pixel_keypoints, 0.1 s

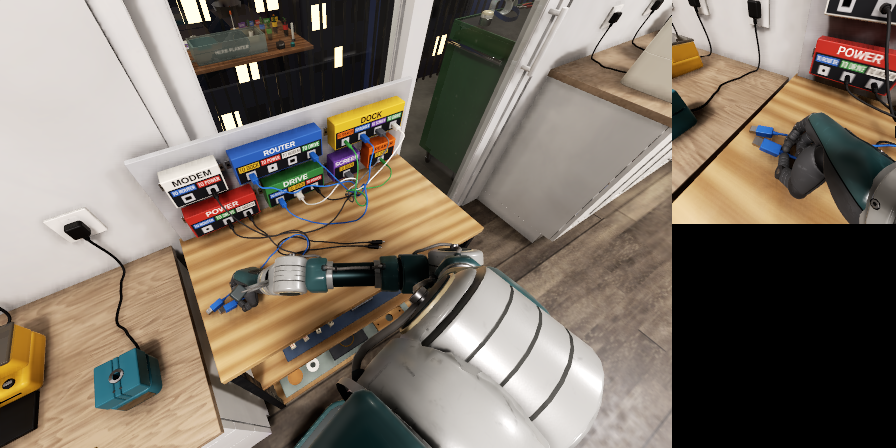R -243 200 690, -38 79 47, -64 -60 48, 0, tips 18 39 105, 19 54 107, 6 46 62, -10 42 56, -22 42 51. Base. Head -46 52. Camera 671, 0 -62 -79

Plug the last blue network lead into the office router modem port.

R415556454406614460401601468t502513492i503487492m500500500r500500500l500500500 B500500500
